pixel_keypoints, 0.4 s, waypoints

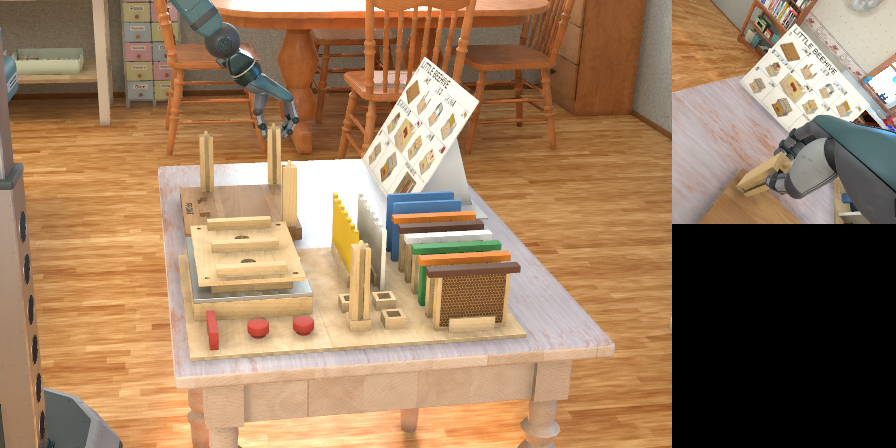R -136 -203 2259, -3 93 36, 97 -6 22, 21, tips 16 29 125, 24 66 125, 6 65 125. Base. Camera 804, 2 -93 -37

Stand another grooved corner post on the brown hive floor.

R438289502431368502444368501t501513497i499493498m500494498 B500500500
